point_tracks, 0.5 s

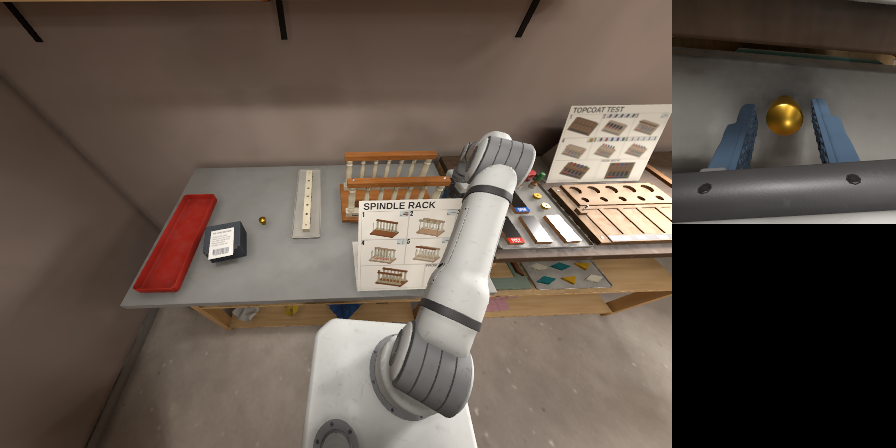R 474 -102 947, 0 61 79, 21 77 -60, 42. Base. Camera 706, 0 -62 -79
0: (459.6, 176.9, 0.852)
1: (443.5, 193.9, 0.966)
2: (451.0, 204.3, 0.928)
base: (0.000, 0.000, 0.000)

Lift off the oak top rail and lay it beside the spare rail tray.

0: (471.0, 153.3, 0.771)
1: (450.5, 175.1, 0.883)
2: (462.0, 185.0, 0.848)
